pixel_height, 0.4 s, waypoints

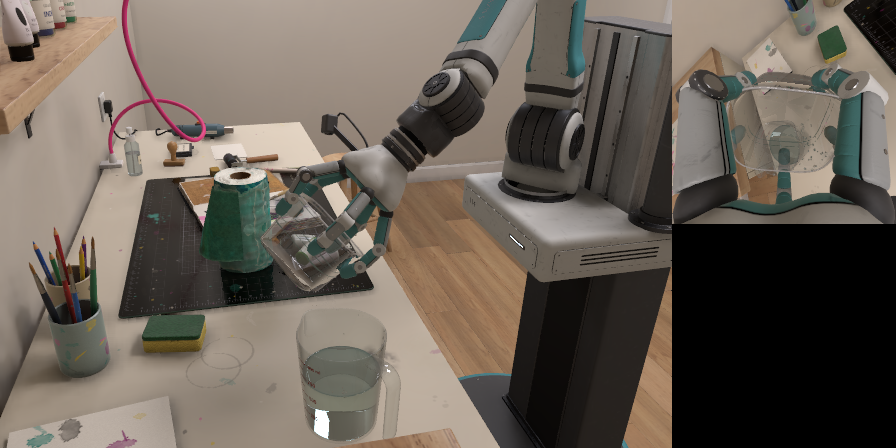R -27 352 722, -72 67 -21, 64 75 18, 111, tips 0 -61 147, 59 -19 147, 38 52 146, -38 52 147, -58 -19 147. Camera 602, 0 42 91, 100 0 0

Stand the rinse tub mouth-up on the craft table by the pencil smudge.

R323237220509506469485t500508500i484506499m489484499r511484499l518505499
